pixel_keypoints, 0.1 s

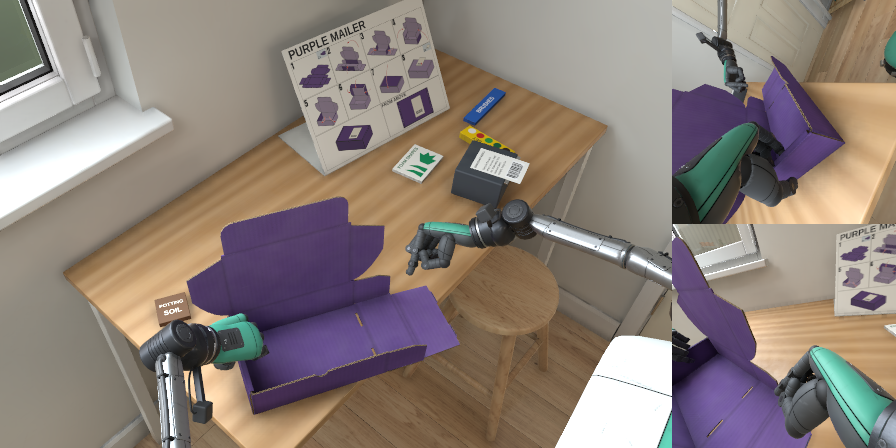R 143 86 1198, -58 80 16, -63 -56 53, 0, tips 21 44 80, 18 45 124, 6 44 75, -10 40 66, -22 39 60. L -163 236 1099, -13 41 90, -92 29 -26, 16, tips 14 -24 124, 16 -69 125, 7 -42 70, -10 -40 62, -22 -40 56. Base. Camera 1014, 0 -68 -73

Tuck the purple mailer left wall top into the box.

R612491501578571501570562501t500500500i500502500m500500500r500500500l500500500 L406679504395709503417697504t500500500i500500500m499498509r500500502l501500502 B500500500
